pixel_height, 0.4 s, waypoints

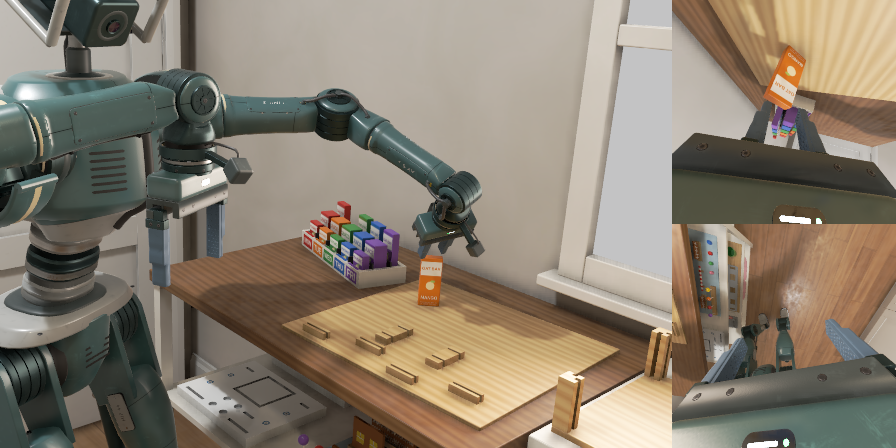R -171 344 942, 0 100 0, -39 0 -92, 110. L 219 505 1514, -10 75 65, -93 16 -33, 35. Base. Camera 647, 1 29 96, 100 -4 0

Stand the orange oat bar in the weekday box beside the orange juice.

R188260303 L431245146477458480500 B500500500
